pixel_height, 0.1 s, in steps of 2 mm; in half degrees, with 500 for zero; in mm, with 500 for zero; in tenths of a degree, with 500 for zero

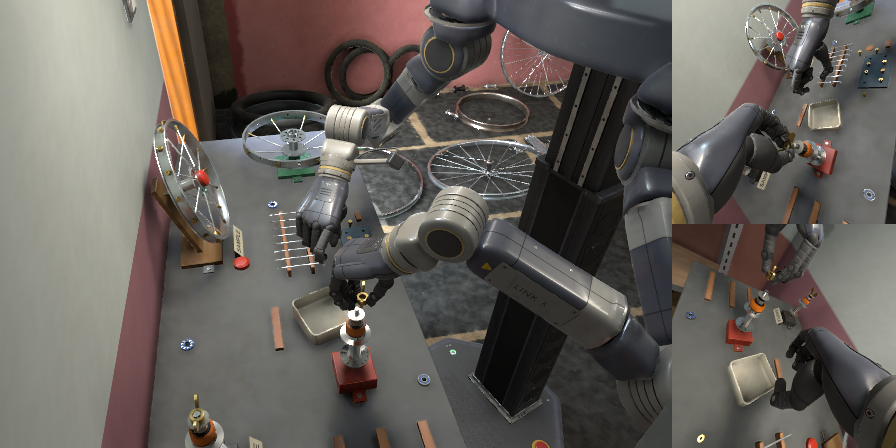R -15 647 686, -6 99 -16, -34 -17 -93, 22, tips 16 21 106, 17 73 108, 6 44 74, -10 40 66, -21 39 60. L 41 582 528, -3 100 2, 84 3 -54, 10, tips 15 -34 124, 21 -60 126, 4 -57 126, -12 -52 122, -27 -54 109. Base. Camera 1617, 0 64 77, 100 0 0

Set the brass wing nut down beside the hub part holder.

R332259495504504499499t500501500i500500500m500500500r500500500l500500500 L384309511500498500490t501491498i500507498m500502499r500500500l500500500
